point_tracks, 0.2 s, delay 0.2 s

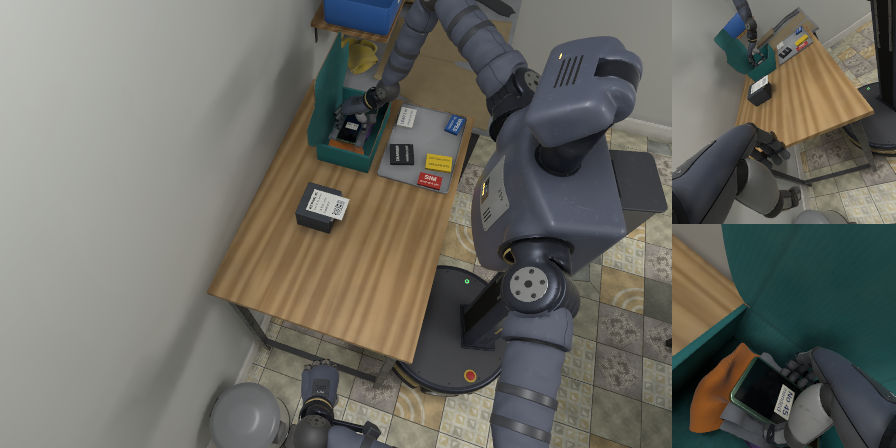R 51 -329 1475, 0 46 89, -95 -29 15, 65, tips 14 6 124, 21 86 125, 4 86 125, -13 85 122, -28 88 110. L -15 365 964, 1 46 89, -8 88 -46, 38, tips 15 -20 125, 21 -73 125, 4 -73 126, -13 -73 121, -28 -76 109. Base. Camera 1217, -1 -46 -89
0: (351.2, 101.2, 1.368)
1: (361.8, 129.4, 1.468)
2: (338.1, 122.9, 1.481)
3: (0.014, 0.006, 0.124)
4: (0.021, 0.086, 0.125)
5: (0.004, 0.086, 0.125)
6: (-0.013, 0.085, 0.122)
7: (-0.028, 0.088, 0.110)
10: (327.2, 380.0, 0.858)
11: (327.3, 401.6, 0.951)
12: (329.5, 374.0, 0.978)
13: (0.015, -0.020, 0.125)
14: (0.021, -0.073, 0.125)
15: (0.004, -0.073, 0.126)
16: (-0.013, -0.073, 0.121)
17: (-0.028, -0.076, 0.109)
base: (0.000, 0.000, 0.000)

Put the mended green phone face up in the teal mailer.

0: (351.2, 102.6, 1.372)
1: (359.7, 130.0, 1.474)
2: (340.1, 124.6, 1.484)
3: (0.016, 0.028, 0.123)
4: (0.021, 0.074, 0.125)
5: (0.004, 0.080, 0.125)
6: (-0.013, 0.083, 0.122)
7: (-0.028, 0.089, 0.110)
10: (327.4, 380.7, 0.864)
11: (327.5, 402.2, 0.957)
12: (329.7, 374.5, 0.984)
14: (0.021, -0.074, 0.126)
17: (-0.027, -0.076, 0.109)
